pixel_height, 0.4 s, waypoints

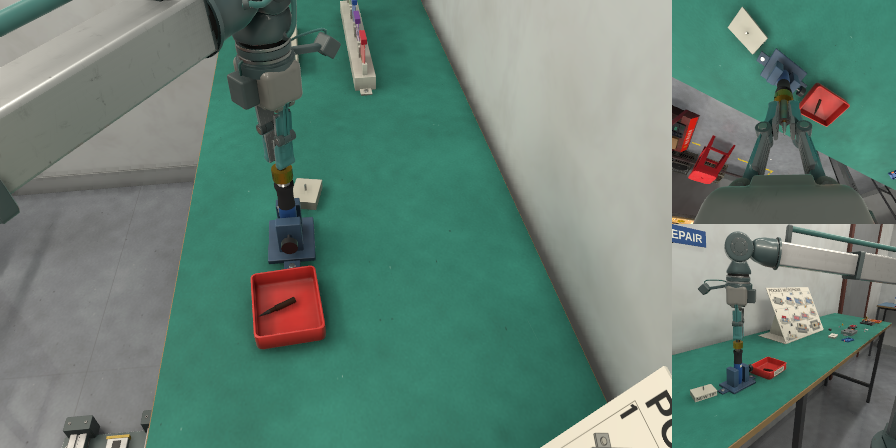R -97 437 612, 0 100 -1, 67 0 -74, 11. Camera 604, -3 68 73, 100 5 0

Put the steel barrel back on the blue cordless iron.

R278153164501500500525
